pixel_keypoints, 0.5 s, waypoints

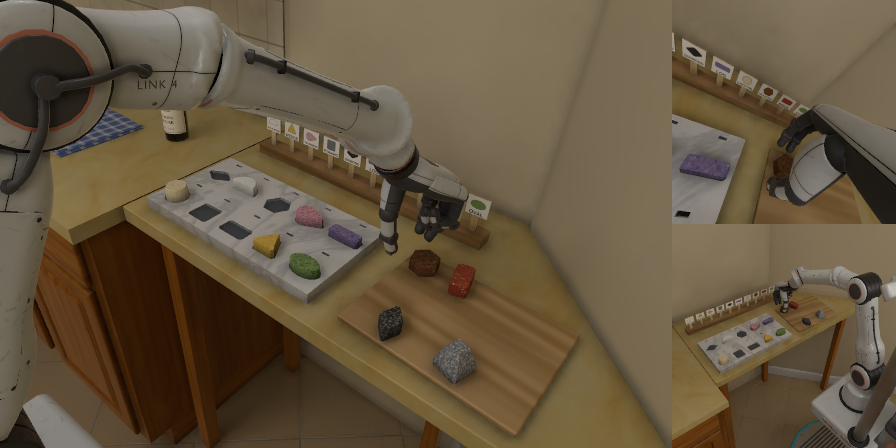R 129 21 887, -5 81 59, 79 -33 51, 59, tips 21 26 177, 33 107 179, 9 107 178, -14 57 93, -30 56 84. Base. Camera 604, 4 -81 -58

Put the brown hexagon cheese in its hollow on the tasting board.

R602443493572542493607519493t500500500i500500500m500500500r500500500l500500500 B500500500
